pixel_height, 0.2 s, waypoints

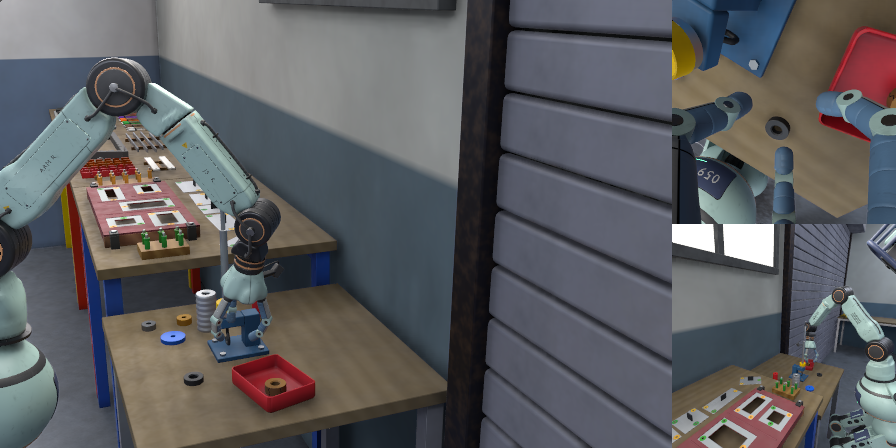R -203 652 1408, -23 96 18, 31 25 -92, 59, tips 0 -38 147, 33 19 147, -32 19 147. Base. Camera 753, 0 29 96, 100 0 0

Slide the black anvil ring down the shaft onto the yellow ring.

R227332098500483493499t500500500i500500500m499500500 B500500500
